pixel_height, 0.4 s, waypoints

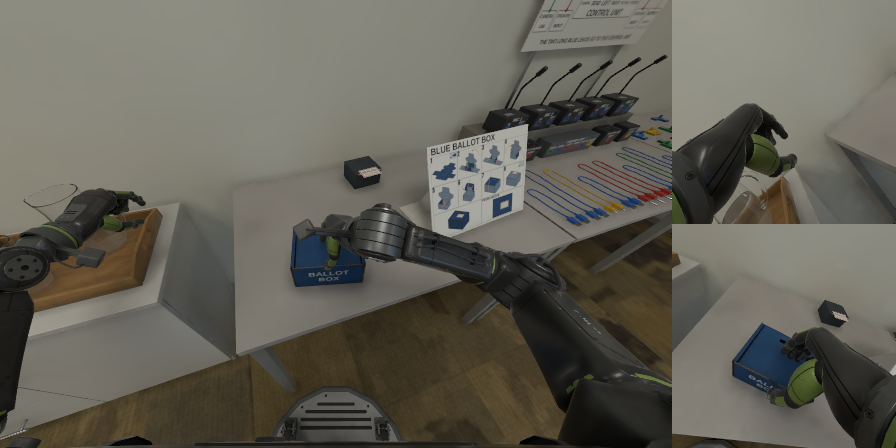R -21 413 312, -28 96 2, -12 -6 99, 60, tips 15 9 124, 21 84 125, 4 84 125, -12 85 122, -27 87 109. L -468 364 390, 3 74 67, -4 67 -74, 16, tips 15 -25 125, 16 -68 126, 6 -43 74, -10 -40 66, -21 -39 60. Base. Head 0 46. Camera 571, 0 72 69, 100 0 0

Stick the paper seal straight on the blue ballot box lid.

R325250158500500500501t500499500i500500500m500500500r500500500 L137211206500500500500t500500500i500500500m500500499r500500501l500500500 B503490500 E499500
